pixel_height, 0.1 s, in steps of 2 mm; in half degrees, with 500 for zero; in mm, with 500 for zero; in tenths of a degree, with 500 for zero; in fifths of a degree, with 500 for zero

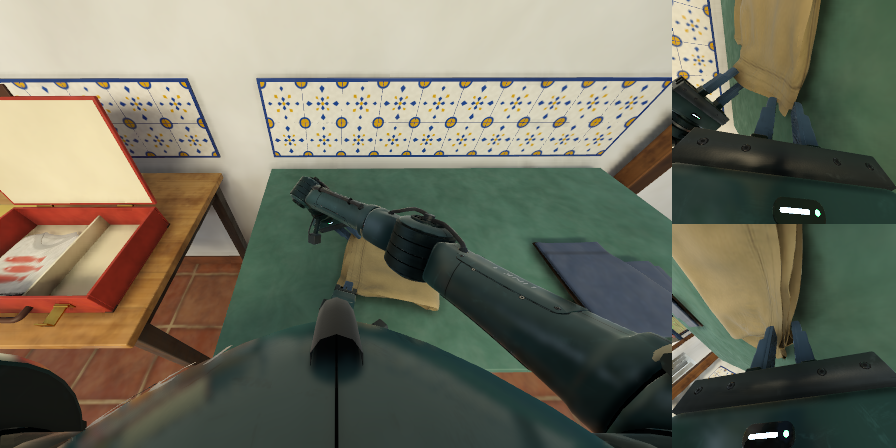R 50 526 428, 58 81 4, -80 56 20, 22. L 29 541 259, 20 55 81, -16 84 -52, 22. Base. Head 0 48. Camera 1383, 0 74 67, 100 0 0

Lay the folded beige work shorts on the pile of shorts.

R351233431500500500500 L346292422500500500500 B500500500
